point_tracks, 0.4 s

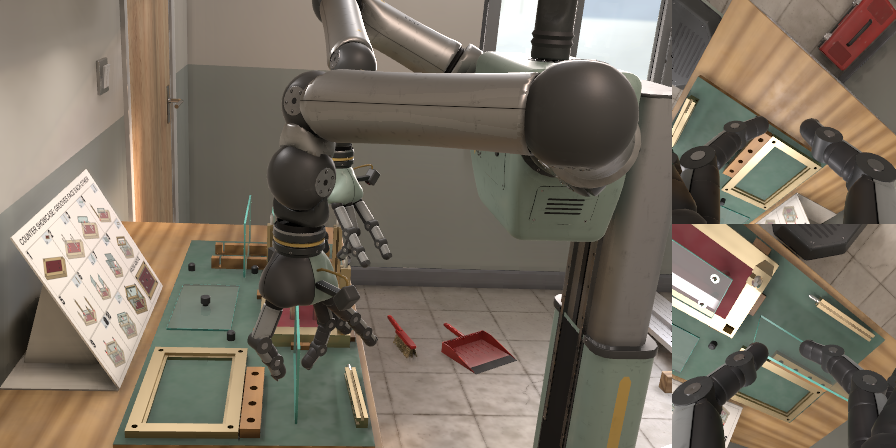R -5 41 1241, -3 96 29, 69 23 -69, 26, tips 0 -23 145, 23 103 129, 0 21 147, -23 98 133. L -51 166 873, -5 94 32, -78 16 -60, 26, tips 0 23 145, 23 -102 129, 0 -21 146, -23 -99 132. Base. Camera 656, 5 -95 -32
0: (334.2, 179.0, 1.207)
1: (323.2, 243.6, 1.257)
2: (341.4, 250.1, 1.225)
3: (0.000, -0.023, 0.145)
4: (0.023, 0.103, 0.129)
5: (0.000, 0.021, 0.147)
6: (-0.023, 0.098, 0.133)
10: (296.8, 268.7, 0.834)
11: (277.4, 365.2, 0.859)
12: (308.3, 354.9, 0.887)
13: (0.000, 0.023, 0.145)
14: (0.023, -0.102, 0.129)
15: (0.000, -0.021, 0.146)
16: (-0.023, -0.099, 0.132)
base: (0.000, 0.000, 0.000)

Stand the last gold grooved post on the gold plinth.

0: (352.7, 193.2, 1.142)
1: (337.1, 261.2, 1.188)
2: (362.0, 266.8, 1.168)
5: (0.000, 0.021, 0.146)
6: (-0.023, 0.103, 0.129)
10: (296.7, 269.0, 0.834)
11: (277.4, 365.5, 0.859)
12: (308.3, 355.2, 0.887)
13: (0.000, 0.022, 0.145)
15: (0.000, -0.022, 0.146)
16: (-0.023, -0.103, 0.128)
